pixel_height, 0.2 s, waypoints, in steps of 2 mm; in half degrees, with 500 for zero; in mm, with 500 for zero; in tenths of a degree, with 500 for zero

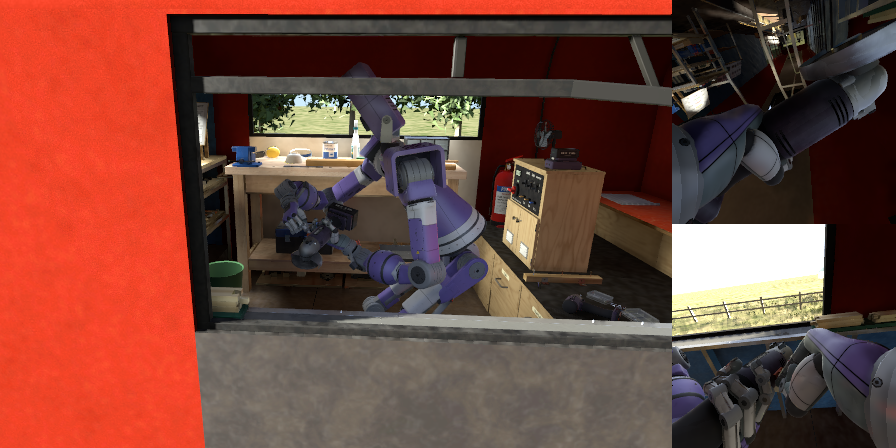R -96 460 1472, 60 74 -31, -33 -12 -94, 0, tips 21 43 80, 18 43 123, 6 43 74, -10 40 66. L -45 412 1485, -28 -93 -24, 89 -16 -42, 0, tips 19 -41 117, 23 -68 122, 4 -31 96, -8 -31 95. Base. Camera 1293, 0 28 96, 100 -1 0

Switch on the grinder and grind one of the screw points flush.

R305229421500500500500t500501500i498506502m500500500r500500500 L321217443502501499500t501478491i500505499m499505495r501504496 B500500500
